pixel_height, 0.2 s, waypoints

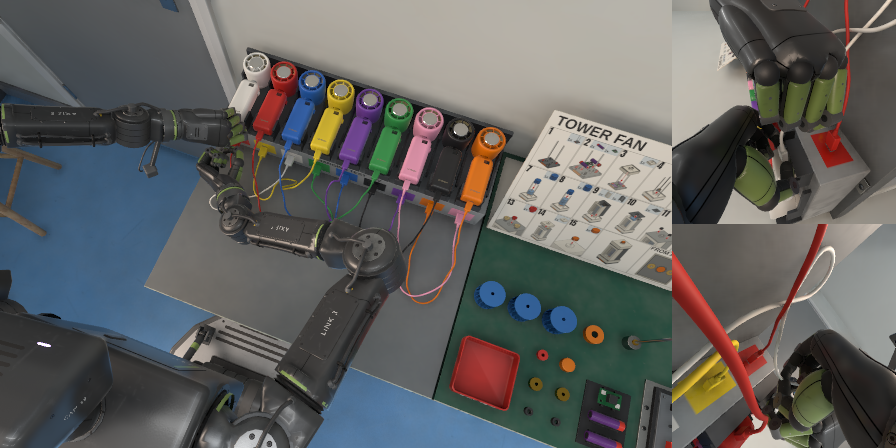R -229 868 475, 19 0 98, -88 44 17, 0, tips 18 40 106, 19 50 108, 7 45 63, -10 43 56, -22 42 51. L -223 854 522, 34 62 71, -91 3 41, 9, tips 18 -30 107, 18 -64 108, 7 -44 74, -10 -40 66, -22 -39 59. Base. Camera 951, 1 95 32, 100 -1 0

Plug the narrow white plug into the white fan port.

Rt501506497i501494497r500500500l500500500 L233122097500500500499t500500500i500500500m500500500r500500500l500500500 B500500500
